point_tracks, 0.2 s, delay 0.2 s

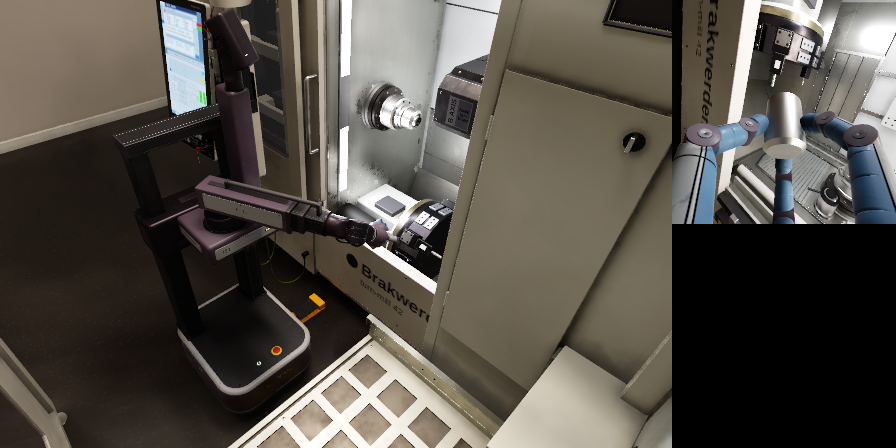R 190 46 1574, 50 8 86, 62 -72 -30, 35, tips 0 -25 146, 22 13 146, -23 13 146. Camera 1363, 1 -78 -63
0: (372.6, 233.3, 1.471)
1: (381.5, 240.7, 1.582)
2: (391.4, 230.0, 1.566)
3: (0.000, -0.025, 0.146)
4: (0.022, 0.013, 0.146)
5: (-0.023, 0.013, 0.146)

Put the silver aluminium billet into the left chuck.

0: (379.7, 213.9, 1.526)
1: (385.6, 213.9, 1.642)
2: (392.1, 205.9, 1.627)
3: (0.000, -0.005, 0.136)
4: (-0.004, -0.003, 0.130)
5: (0.003, -0.002, 0.132)
